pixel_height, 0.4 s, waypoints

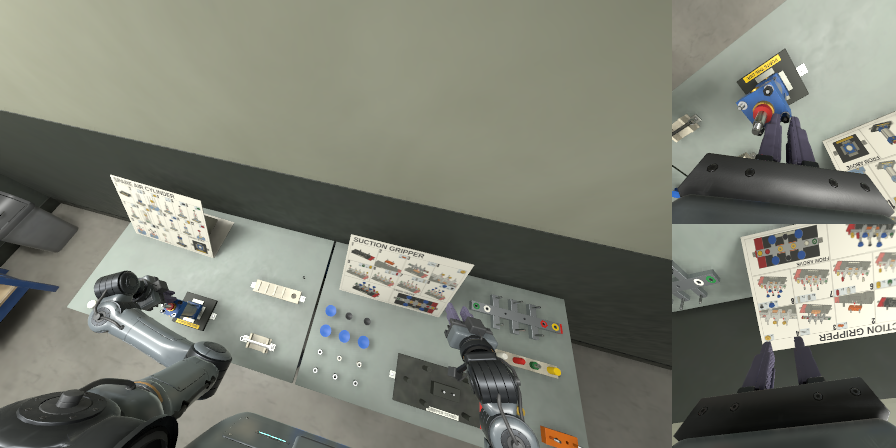R 343 678 57, 18 71 68, -97 1 26, 30. L -586 823 114, 0 100 0, -55 0 84, 13. Base. Head 15 64. Camera 992, 0 90 44, 100 0 0

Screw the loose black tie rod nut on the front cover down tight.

L168294170500395500500 B500500500 E500500
